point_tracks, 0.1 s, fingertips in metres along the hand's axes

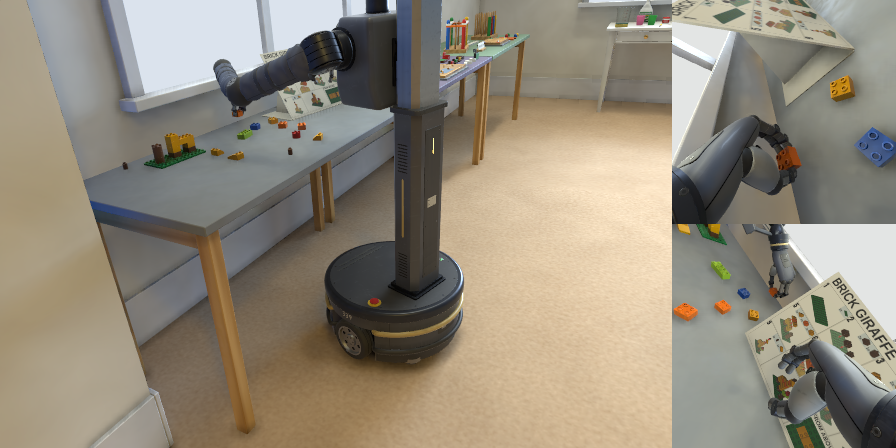R -57 -616 2076, 7 90 44, -100 5 5, 46, tips 15 16 124, 23 77 126, 6 77 125, -10 40 66, -21 40 59. L -409 -468 2021, -19 82 54, -40 44 -80, 26, tips 15 -26 124, 24 -67 125, 6 -68 125, -10 -40 60, -21 -40 55. Base. Camera 1266, -6 -89 -44
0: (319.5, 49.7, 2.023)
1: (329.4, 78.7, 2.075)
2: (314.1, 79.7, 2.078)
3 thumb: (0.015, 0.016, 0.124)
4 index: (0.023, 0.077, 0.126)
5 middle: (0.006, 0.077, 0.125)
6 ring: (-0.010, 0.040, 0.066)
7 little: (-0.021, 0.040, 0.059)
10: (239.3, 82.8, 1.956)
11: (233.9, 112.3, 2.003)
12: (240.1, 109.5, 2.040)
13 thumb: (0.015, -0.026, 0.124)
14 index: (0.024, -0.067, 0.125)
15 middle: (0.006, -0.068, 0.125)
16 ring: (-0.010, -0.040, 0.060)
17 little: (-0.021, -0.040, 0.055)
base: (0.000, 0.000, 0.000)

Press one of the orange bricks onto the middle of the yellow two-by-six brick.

0: (319.4, 49.7, 2.022)
1: (329.4, 78.7, 2.074)
2: (314.0, 79.7, 2.077)
10: (234.8, 82.7, 1.917)
11: (230.0, 112.3, 1.968)
12: (233.4, 110.3, 1.994)
13 thumb: (0.018, -0.057, 0.112)
14 index: (0.022, -0.049, 0.119)
15 middle: (0.005, -0.053, 0.119)
16 ring: (-0.010, -0.041, 0.057)
17 little: (-0.021, -0.040, 0.053)
